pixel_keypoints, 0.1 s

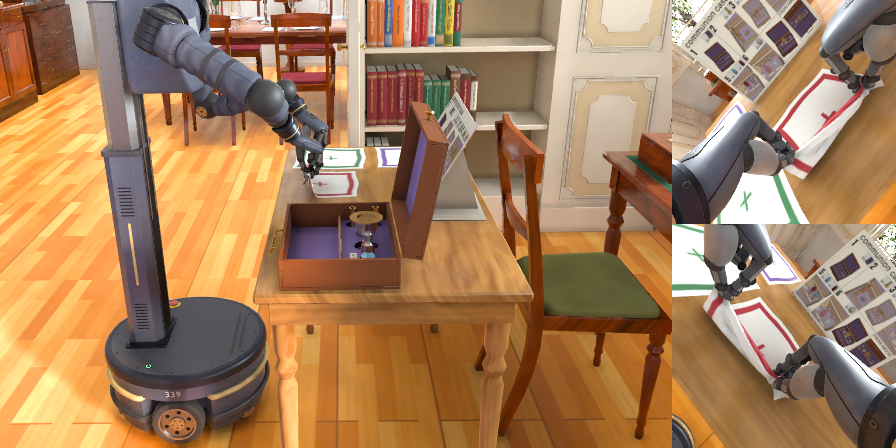R -81 -155 2132, 1 92 39, 93 -14 33, 0, tips 14 37 126, 24 50 126, 6 51 126, -10 43 56, -22 42 51. L -67 -231 2279, 1 92 39, -95 -12 30, 0, tips 15 -40 125, 22 -46 124, 7 -47 126, -10 -43 56, -22 -42 51. Base. Camera 742, -2 -92 -39

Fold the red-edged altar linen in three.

R476360498t501517495i498494498m500493497r500500500l500500500 L482335498478388499486389498t504469485i497513494m497514491r500500500l500500500 B500500500
